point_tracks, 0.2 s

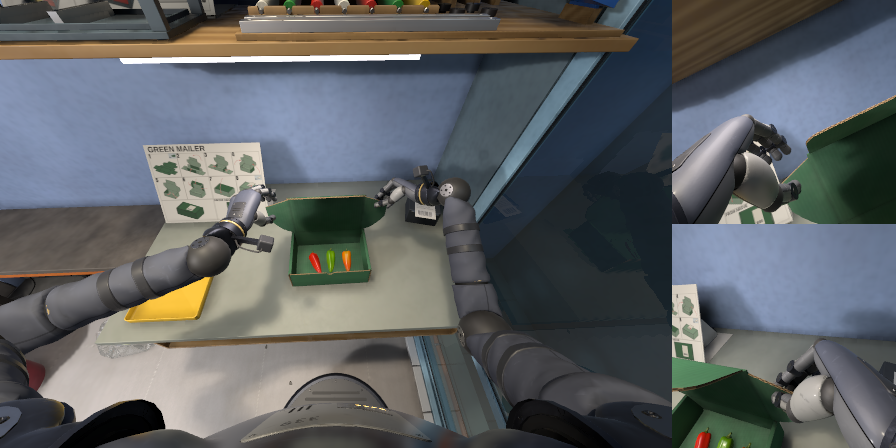R 129 -68 699, -71 48 52, -5 -77 64, 0, tips 15 39 124, 21 51 126, 4 52 125, -13 50 122, -27 49 109. L -171 -43 594, 25 2 97, 4 100 -3, 34, tips 15 -22 124, 21 -71 125, 4 -71 125, -13 -72 122, -28 -74 109. Base. Head 0 50. Camera 705, 0 -64 -77
0: (410.3, 178.9, 0.637)
1: (376.9, 203.5, 0.693)
2: (375.9, 199.0, 0.706)
3: (0.015, 0.039, 0.124)
4: (0.021, 0.051, 0.126)
5: (0.004, 0.052, 0.125)
6: (-0.013, 0.050, 0.122)
7: (-0.027, 0.049, 0.109)
10: (240.7, 202.0, 0.478)
11: (270.9, 217.1, 0.593)
12: (270.2, 196.7, 0.595)
13: (0.015, -0.022, 0.124)
14: (0.021, -0.071, 0.125)
15: (0.004, -0.071, 0.125)
16: (-0.013, -0.072, 0.122)
17: (-0.028, -0.074, 0.109)
base: (0.000, 0.000, 0.000)
head: (-0.001, 0.874)

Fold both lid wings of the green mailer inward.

0: (410.3, 178.8, 0.637)
1: (376.9, 203.5, 0.693)
2: (375.9, 199.0, 0.706)
3: (0.017, 0.061, 0.115)
4: (0.020, 0.039, 0.120)
5: (0.004, 0.048, 0.123)
6: (-0.013, 0.046, 0.120)
10: (227.0, 196.1, 0.489)
11: (263.1, 215.9, 0.597)
12: (262.9, 196.2, 0.604)
